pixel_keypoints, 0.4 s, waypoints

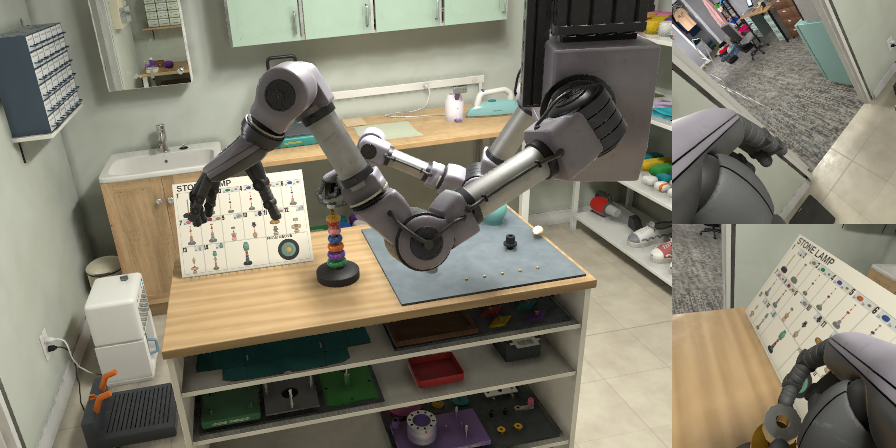R -11 -49 1760, -10 99 7, -81 -12 57, 15, tips 15 25 109, 22 64 110, 5 45 63, -12 42 56, -28 39 51. L -154 -17 970, 8 91 41, 98 0 -19, 96, tips 15 12 123, 26 -105 124, 5 -106 125, -16 -106 122, -40 -102 103. Base. Camera 901, -8 -91 -41

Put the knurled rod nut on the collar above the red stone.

R499416502498479504492477500t501504499i500494498m500500500r500499500l500500500 L392375500
